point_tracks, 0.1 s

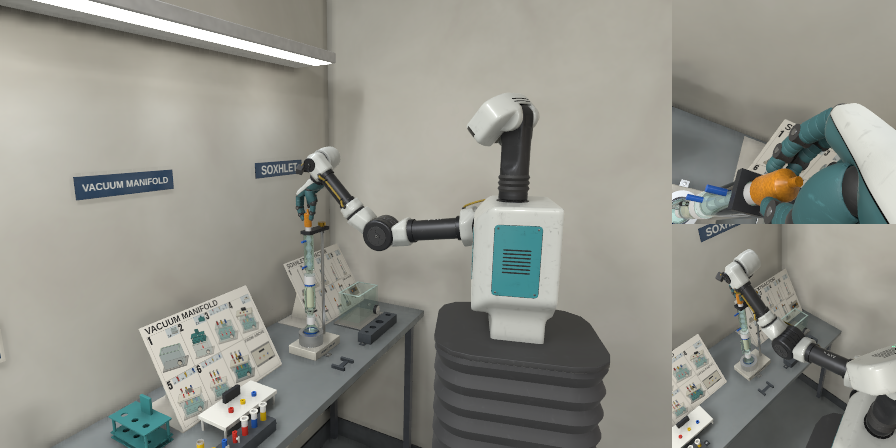R -99 -26 1537, 7 98 16, -69 -7 72, 18, tips 16 29 124, 24 61 125, 6 62 125, -10 43 56, -22 42 51. Base. Camera 766, -1 -98 -19
0: (303.9, 181.1, 1.518)
1: (310.1, 215.9, 1.524)
2: (303.2, 215.2, 1.551)
3: (0.016, 0.029, 0.124)
4: (0.024, 0.061, 0.125)
5: (0.006, 0.062, 0.125)
6: (-0.010, 0.043, 0.056)
7: (-0.022, 0.042, 0.051)
base: (0.000, 0.000, 0.000)

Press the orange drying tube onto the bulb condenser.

0: (303.7, 181.1, 1.517)
1: (308.9, 215.7, 1.528)
2: (304.7, 215.4, 1.544)
3: (0.018, 0.049, 0.118)
4: (0.022, 0.050, 0.122)
5: (0.006, 0.052, 0.121)
7: (-0.022, 0.042, 0.050)
